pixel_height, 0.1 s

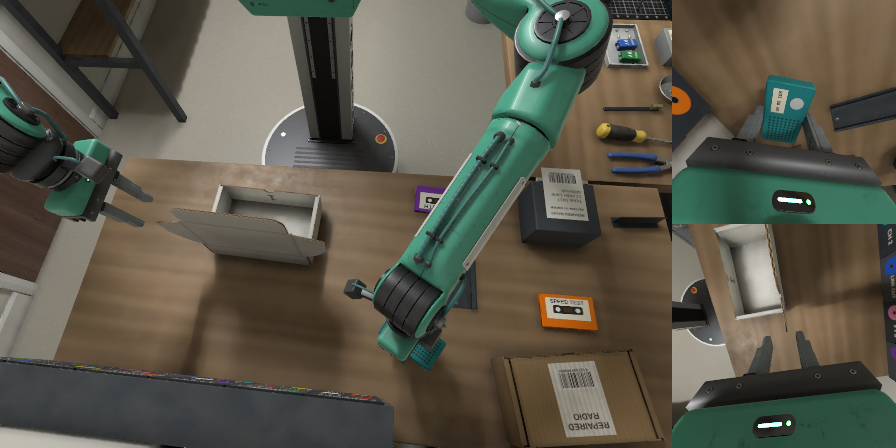R -356 540 264, 31 95 -3, -15 2 -99, 35. L 98 679 71, 14 98 -12, 62 0 79, 57. Base. Camera 752, -5 92 39, 100 5 0

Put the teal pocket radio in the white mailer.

R138208212 L413333104500500500494 B500500500
